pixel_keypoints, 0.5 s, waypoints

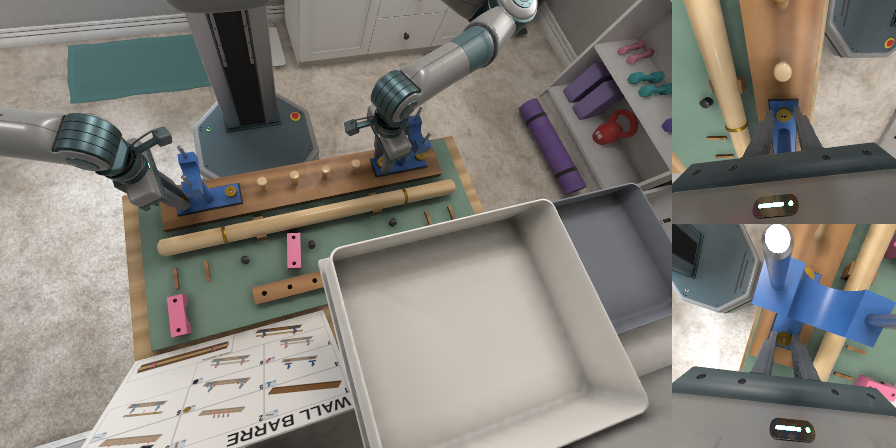R -366 -58 721, 5 26 96, 44 86 -26, 26. L 124 -168 814, 6 26 96, -38 -89 26, 35. Base. Camera 772, 11 -30 -95

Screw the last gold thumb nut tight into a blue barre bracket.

R312432501341446504349478498 L550369500542394498548416501 B500500500
